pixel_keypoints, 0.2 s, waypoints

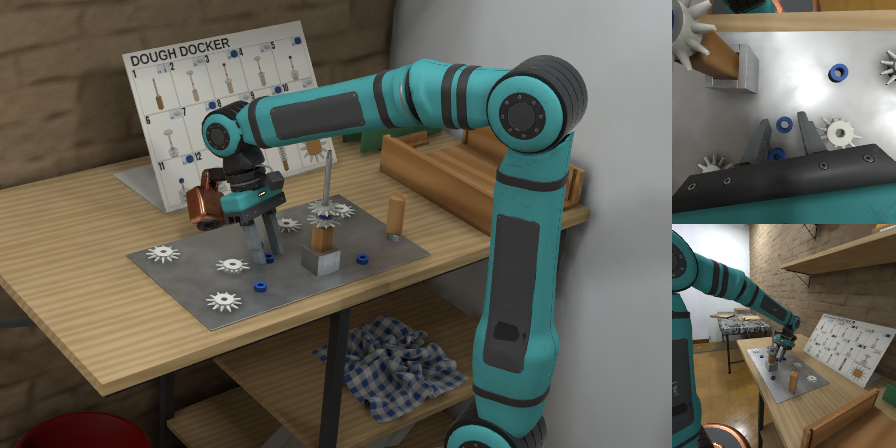R -118 50 1947, 25 94 23, -60 34 -73, 38. Camera 1820, 8 -88 -48

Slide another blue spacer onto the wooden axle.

R412444500435538493427545506
